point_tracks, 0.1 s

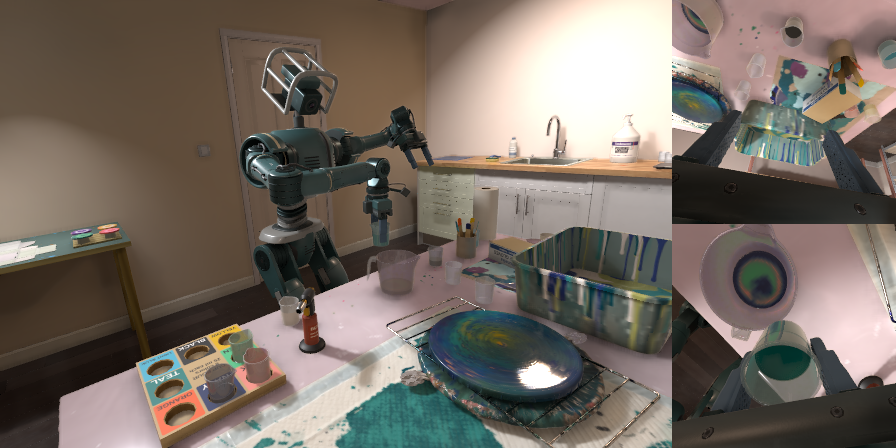R 134 36 1082, 6 96 27, 25 24 -94, 55. L 326 -226 1307, 38 91 -15, 77 -22 60, 87. Base. Camera 539, -7 -96 -26
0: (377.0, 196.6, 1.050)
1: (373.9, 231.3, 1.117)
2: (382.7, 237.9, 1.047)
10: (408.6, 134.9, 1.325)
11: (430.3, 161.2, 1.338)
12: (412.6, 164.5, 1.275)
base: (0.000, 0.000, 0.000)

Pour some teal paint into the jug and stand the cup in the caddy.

0: (387.1, 199.1, 1.087)
1: (381.9, 233.1, 1.149)
2: (394.6, 238.2, 1.090)
10: (408.5, 134.9, 1.325)
11: (430.3, 161.2, 1.338)
12: (412.5, 164.4, 1.275)
